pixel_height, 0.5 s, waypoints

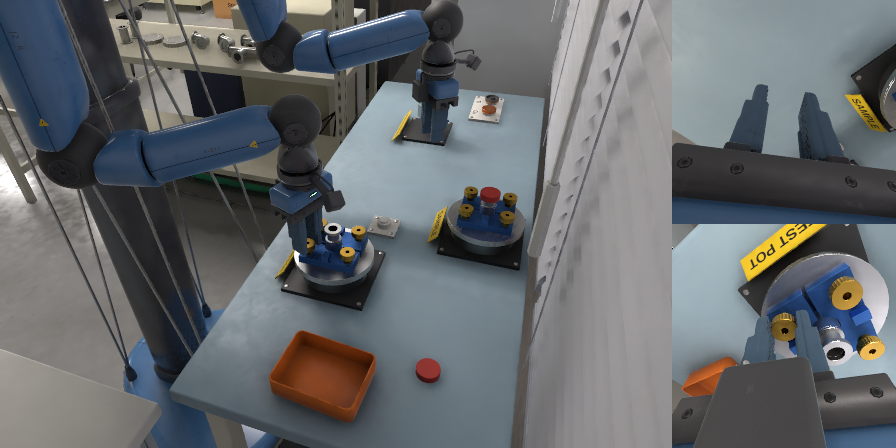R -69 552 653, 0 100 0, 68 0 73, 24. L 185 514 953, 0 100 0, 31 0 -95, 31. Base. Camera 643, -2 62 78, 100 4 0

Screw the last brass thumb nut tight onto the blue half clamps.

R306240091500632500477 L432130130 B500500500
